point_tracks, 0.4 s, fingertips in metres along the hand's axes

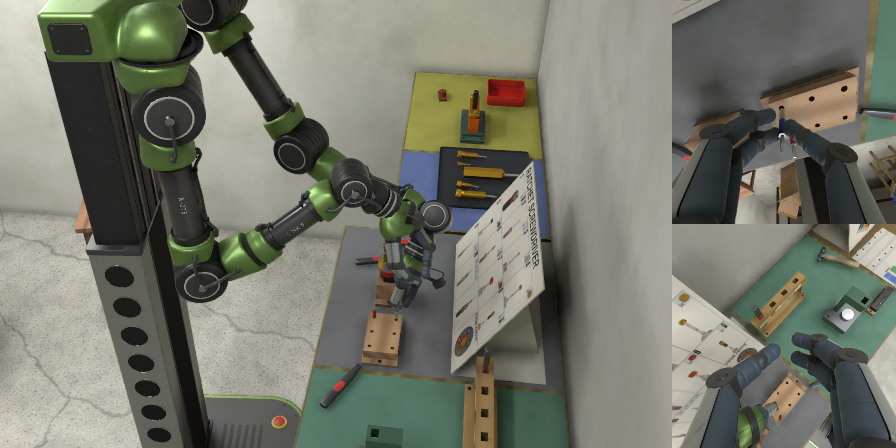R 166 100 1558, 36 92 15, -79 39 -47, 11, tips 0 -12 146, 12 17 146, -12 14 146. L 148 187 1831, -16 75 64, -54 48 -69, 3, tips 0 7 144, 12 -17 146, -12 -9 146. Base. Camera 2223, -2 -78 -62
0: (397.6, 217.7, 1.540)
1: (424.7, 270.2, 1.565)
2: (413.1, 276.7, 1.550)
3 thumb: (0.000, -0.012, 0.146)
4 index: (0.012, 0.017, 0.146)
5 middle: (-0.012, 0.014, 0.146)
10: (409.7, 266.3, 1.754)
11: (396.1, 306.0, 1.823)
12: (400.9, 300.5, 1.839)
13 thumb: (0.000, 0.007, 0.144)
14 index: (0.012, -0.017, 0.146)
15 middle: (-0.012, -0.009, 0.146)
base: (0.000, 0.000, 0.000)

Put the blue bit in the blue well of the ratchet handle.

0: (397.8, 217.7, 1.540)
1: (424.8, 270.2, 1.565)
2: (413.2, 276.8, 1.550)
10: (409.7, 263.0, 1.752)
11: (396.7, 302.7, 1.822)
12: (400.9, 297.8, 1.836)
13 thumb: (0.000, 0.004, 0.143)
15 middle: (-0.012, -0.003, 0.144)
